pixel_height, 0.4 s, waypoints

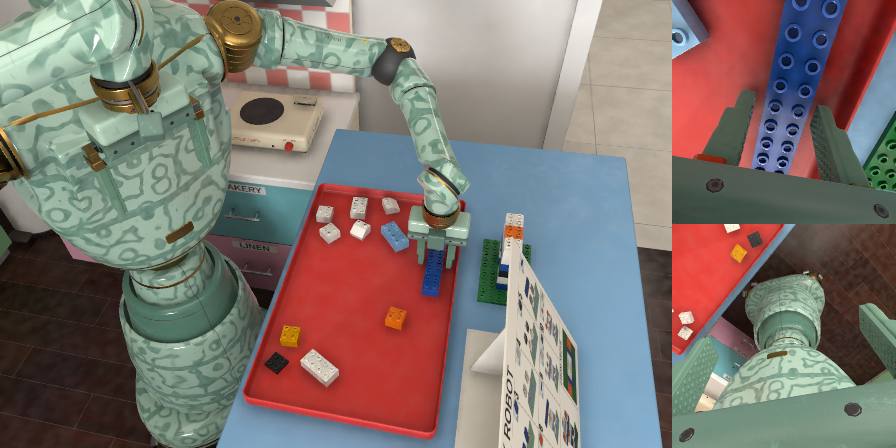R -244 491 552, 0 100 0, -74 0 -67, 110. L 142 940 779, -1 100 -1, 97 1 -24, 44. Base. Camera 964, -4 73 69, 100 6 0

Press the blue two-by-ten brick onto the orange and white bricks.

R161177473 L434258024500500500456 B500500500
